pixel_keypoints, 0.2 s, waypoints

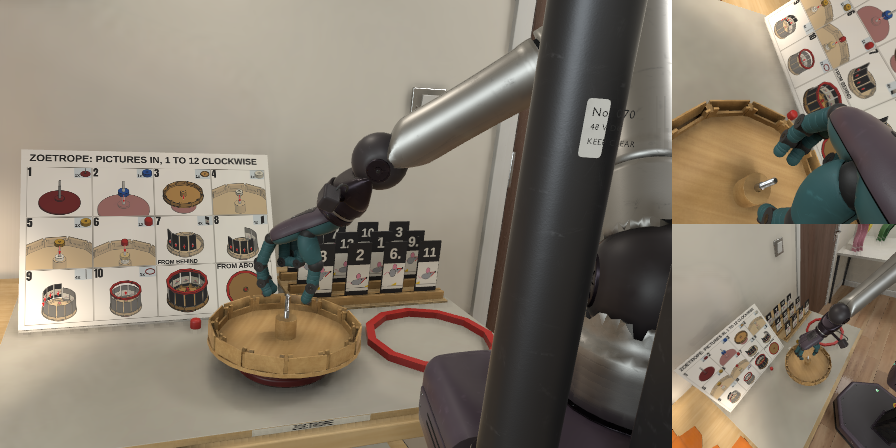R -70 98 883, -9 96 26, -92 -18 35, 44, tips 15 17 124, 23 76 125, 6 77 125, -10 40 66, -21 40 59. Base. Camera 460, 8 -96 -26

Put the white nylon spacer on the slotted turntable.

R468427515482549519444540511t499500500r500500500l499500499
